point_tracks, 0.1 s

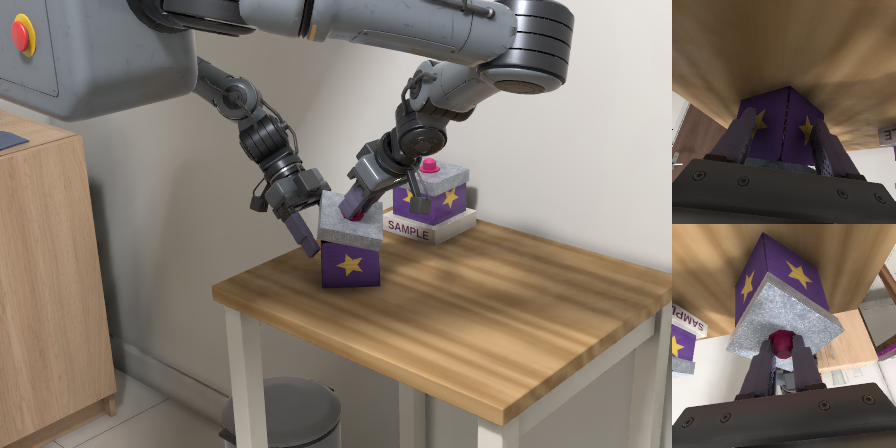R 30 -29 1610, -44 53 73, -71 29 -64, 23. L -13 29 1685, 52 83 -21, 71 -29 64, 64. Base. Camera 708, -4 -93 -38
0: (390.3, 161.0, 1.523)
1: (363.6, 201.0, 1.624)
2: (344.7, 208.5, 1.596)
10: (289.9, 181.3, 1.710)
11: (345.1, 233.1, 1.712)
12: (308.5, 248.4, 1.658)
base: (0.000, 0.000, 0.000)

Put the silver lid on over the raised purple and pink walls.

0: (388.0, 160.3, 1.526)
1: (360.1, 202.6, 1.623)
2: (345.6, 208.4, 1.602)
10: (290.2, 181.7, 1.710)
11: (345.4, 233.5, 1.712)
12: (309.0, 248.9, 1.658)
